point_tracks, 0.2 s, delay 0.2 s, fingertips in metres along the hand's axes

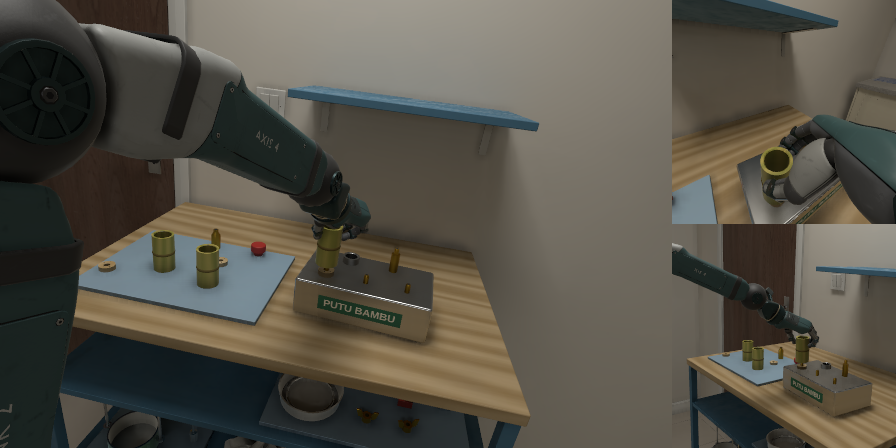R -7 16 732, -35 47 81, 90 -6 43, 37, tips 15 20 124, 24 72 125, 6 71 125. Camera 458, 12 -92 -37
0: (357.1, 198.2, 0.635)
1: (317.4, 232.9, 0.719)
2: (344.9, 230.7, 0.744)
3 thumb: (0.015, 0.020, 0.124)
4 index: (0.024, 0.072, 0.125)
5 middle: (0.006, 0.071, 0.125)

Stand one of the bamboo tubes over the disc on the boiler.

0: (357.8, 197.3, 0.641)
1: (321.6, 233.8, 0.725)
2: (341.8, 232.1, 0.744)
3 thumb: (0.017, 0.041, 0.119)
4 index: (0.023, 0.061, 0.123)
5 middle: (0.006, 0.061, 0.122)
